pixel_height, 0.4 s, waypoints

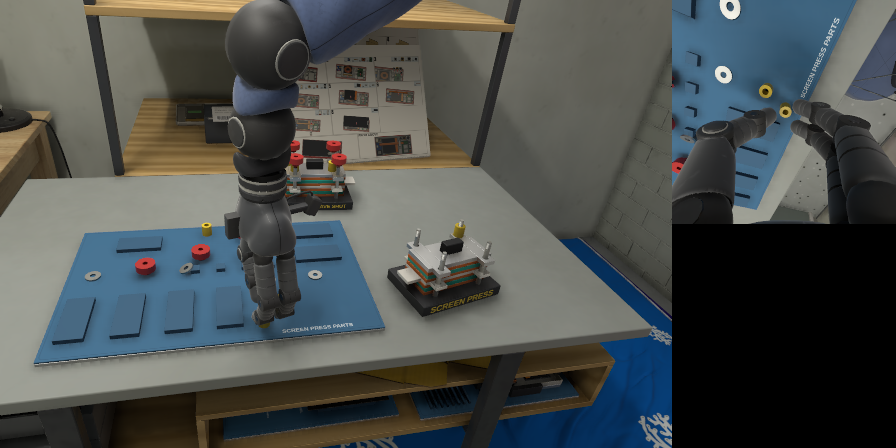R -71 468 542, 0 100 1, 49 0 -87, 20, tips 0 -22 177, 15 21 178, -15 20 178. Base. Camera 522, 4 52 85, 100 -7 0

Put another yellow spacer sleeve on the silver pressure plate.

R262310032500500500501t500500500i500500500m500501500 B500500500
